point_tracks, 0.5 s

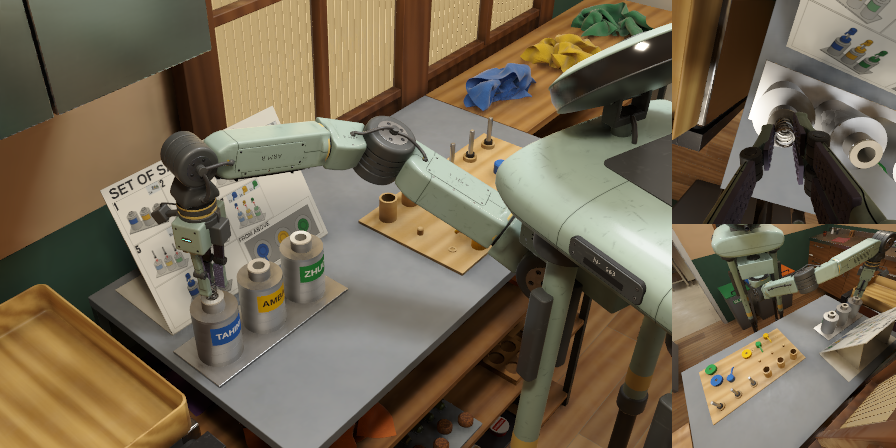R -216 98 1330, 3 80 60, 37 -56 74, 18. Base. Camera 1042, -3 -80 -60
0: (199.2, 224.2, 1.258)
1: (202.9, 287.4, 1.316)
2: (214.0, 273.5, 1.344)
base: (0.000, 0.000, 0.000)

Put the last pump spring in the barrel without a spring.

0: (200.3, 230.4, 1.266)
1: (204.4, 292.2, 1.325)
2: (214.4, 279.6, 1.351)
